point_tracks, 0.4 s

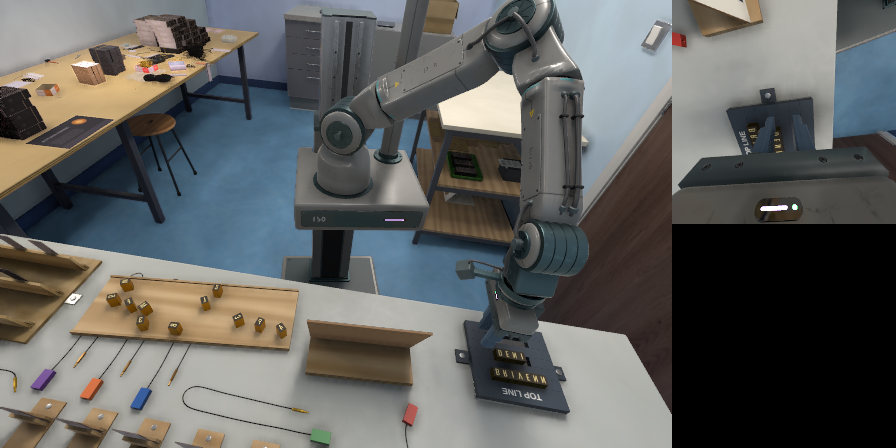R 278 200 585, -6 75 66, 20 -64 74, 25. Base. Camera 1381, 6 -74 -66
0: (514.8, 292.3, 0.506)
1: (488.2, 343.1, 0.568)
2: (484.4, 321.1, 0.602)
base: (0.000, 0.000, 0.000)

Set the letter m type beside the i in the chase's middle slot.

0: (434.8, 269.7, 0.522)
1: (416.1, 321.1, 0.585)
2: (418.3, 301.3, 0.618)
